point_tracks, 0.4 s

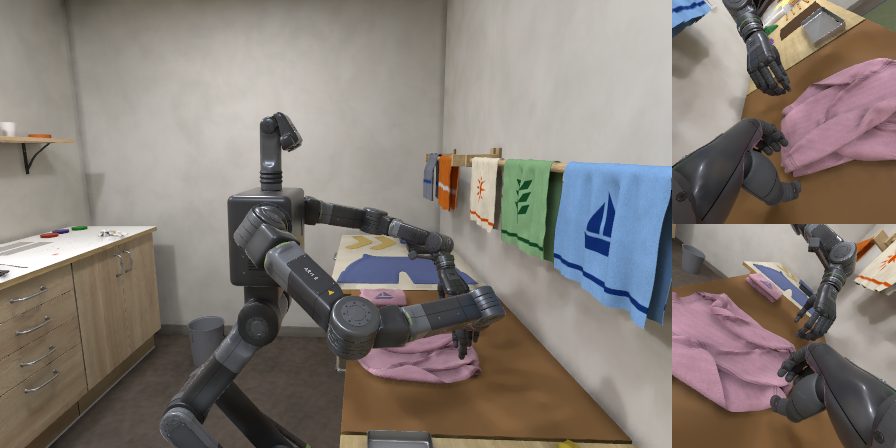R 321 323 1043, 3 93 36, 9 -36 93, 29, tips 15 25 125, 21 69 126, 4 69 125, -13 69 121, -28 71 109. L 346 276 1240, 1 98 18, -22 -18 96, 55, tips 15 -12 124, 21 -82 126, 4 -81 125, -13 -82 122, -28 -85 109. Base. Camera 1390, -1 -98 -18
0: (463.1, 307.9, 1.000)
1: (460.9, 353.8, 1.020)
2: (457.2, 341.6, 1.065)
3: (0.015, 0.025, 0.125)
4: (0.021, 0.069, 0.126)
5: (0.004, 0.069, 0.125)
6: (-0.013, 0.069, 0.121)
7: (-0.028, 0.071, 0.109)
10: (449.1, 275.2, 1.218)
11: (441.6, 308.0, 1.275)
12: (453.4, 317.4, 1.204)
13: (0.015, -0.012, 0.124)
14: (0.021, -0.082, 0.126)
15: (0.004, -0.081, 0.125)
16: (-0.013, -0.082, 0.122)
17: (-0.028, -0.085, 0.109)
base: (0.000, 0.000, 0.000)

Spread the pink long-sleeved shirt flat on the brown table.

0: (472.0, 317.3, 1.002)
1: (469.4, 362.4, 1.025)
2: (464.2, 349.8, 1.070)
3: (0.015, 0.025, 0.124)
4: (0.021, 0.068, 0.126)
5: (0.004, 0.068, 0.125)
6: (-0.013, 0.070, 0.121)
10: (452.9, 281.4, 1.209)
11: (445.8, 314.0, 1.268)
12: (456.6, 324.0, 1.195)
13: (0.015, -0.013, 0.124)
14: (0.021, -0.081, 0.126)
16: (-0.013, -0.083, 0.122)
17: (-0.028, -0.084, 0.109)
